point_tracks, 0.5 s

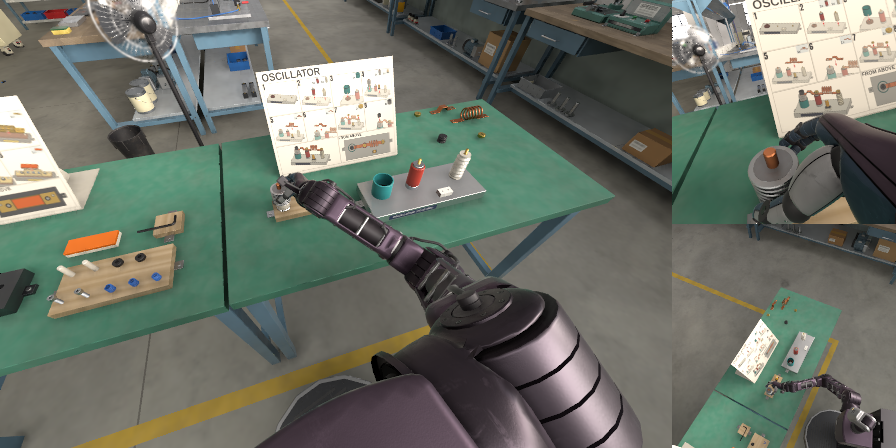R -146 -86 675, -75 26 61, 22 -77 60, 59, tips 13 5 105, 20 79 106, 5 76 105, -8 34 55, -18 33 49. Base. Head -32 52. Camera 1399, 0 -61 -79
0: (311.4, 174.4, 0.601)
1: (275.2, 201.8, 0.651)
2: (285.7, 181.3, 0.698)
3: (0.013, 0.005, 0.105)
4: (0.020, 0.079, 0.106)
5: (0.005, 0.076, 0.105)
6: (-0.008, 0.034, 0.055)
7: (-0.018, 0.033, 0.049)
base: (0.000, 0.000, 0.000)
head: (-0.560, 0.907)

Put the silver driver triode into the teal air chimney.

0: (310.3, 174.6, 0.602)
1: (274.2, 202.8, 0.651)
2: (285.3, 181.1, 0.701)
3: (0.013, 0.001, 0.104)
4: (0.020, 0.078, 0.105)
5: (0.005, 0.078, 0.105)
6: (-0.008, 0.034, 0.056)
7: (-0.018, 0.033, 0.050)
